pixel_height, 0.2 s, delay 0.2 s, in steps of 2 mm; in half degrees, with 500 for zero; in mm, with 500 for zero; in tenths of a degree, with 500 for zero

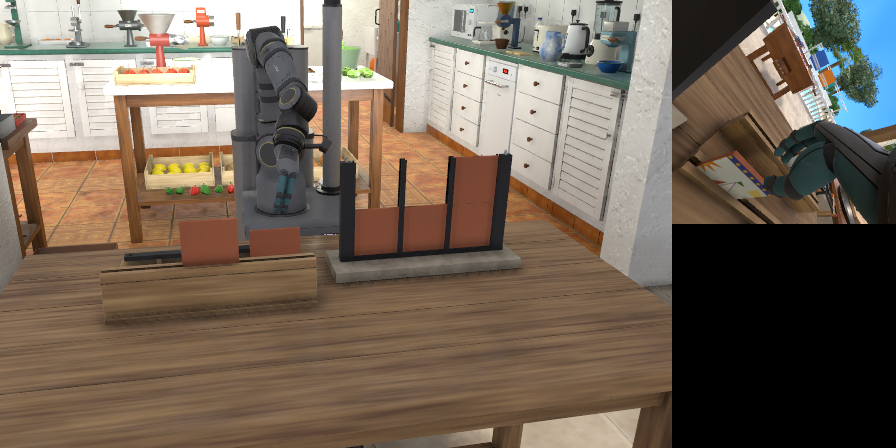R -106 399 1144, -26 96 -14, 6 -13 -99, 26, tips 13 20 104, 20 59 106, 6 59 105. Base. Camera 1339, 0 36 93, 100 -1 0

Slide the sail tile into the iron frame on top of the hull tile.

R274223452512483472501t500500500i500500500m500500500 B500500500
